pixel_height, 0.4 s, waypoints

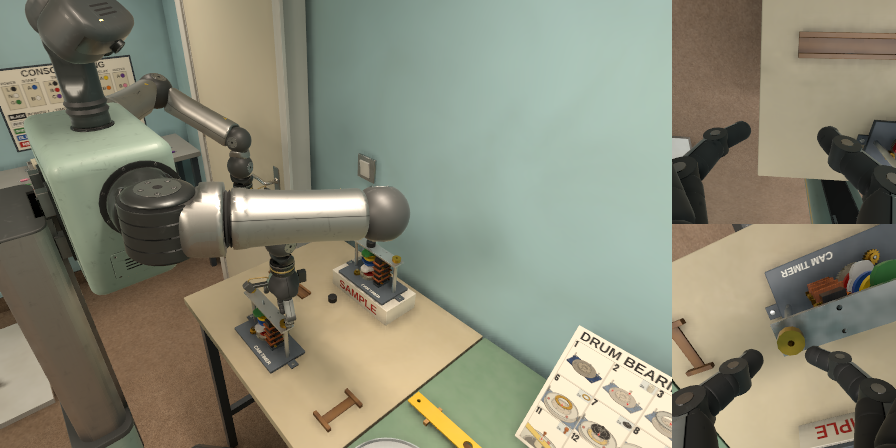R -128 770 794, -1 100 -1, -38 0 92, 34, tips 0 -26 145, 23 102 130, 0 25 147, -23 101 130. L -285 753 1171, 1 100 0, 64 -1 -77, 55, tips 0 37 144, 23 -103 129, 0 -35 146, -23 -101 131. Base. Camera 939, 0 53 85, 100 0 0

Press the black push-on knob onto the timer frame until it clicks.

R306332189500502500501t500500500i500501500m500500500r500501499 L274242166500500500501t500500500i500501500m500500500r500498498 B499500500
